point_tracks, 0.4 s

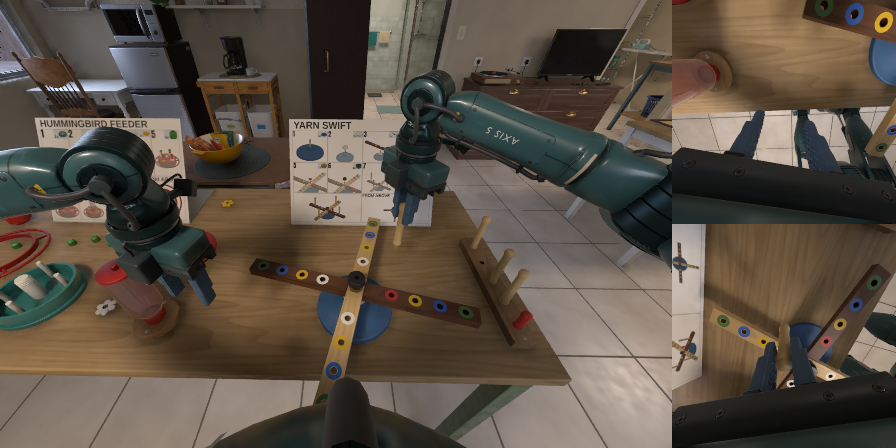R 130 -18 489, 0 77 64, 47 56 -68, 17. L -220 102 384, 0 77 64, 96 18 -22, 48. Base. Camera 1355, 0 -77 -64
0: (414.3, 155.3, 0.412)
1: (395.9, 208.5, 0.502)
2: (408.4, 218.8, 0.477)
10: (153.5, 231.4, 0.307)
11: (209.0, 295.6, 0.377)
12: (171.9, 285.0, 0.391)
base: (0.000, 0.000, 0.000)

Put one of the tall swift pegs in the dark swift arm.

0: (353.6, 156.4, 0.399)
1: (347.7, 213.1, 0.483)
2: (353.3, 219.0, 0.469)
10: (49.2, 240.9, 0.280)
11: (134.5, 302.8, 0.356)
12: (86.7, 302.3, 0.356)
